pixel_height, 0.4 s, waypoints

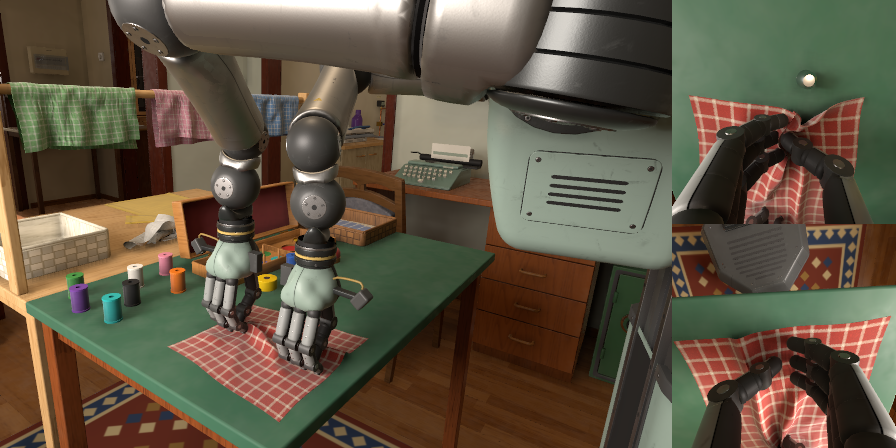R -22 372 592, -2 100 -4, -54 -4 -84, 8, tips 0 -11 143, 23 12 146, 0 14 146, -23 13 146. L -155 371 691, -1 100 -1, 57 2 82, 0, tips 0 6 142, 23 -5 144, 0 -11 147, -23 -5 144. Base. Camera 389, 1 27 96, 100 -4 0

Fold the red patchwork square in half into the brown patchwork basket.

R310356012500500500506t500496502i500501501m500501501r500501501 L235311032501500499500t500493497i500502500m500509497r500501500 B500500500
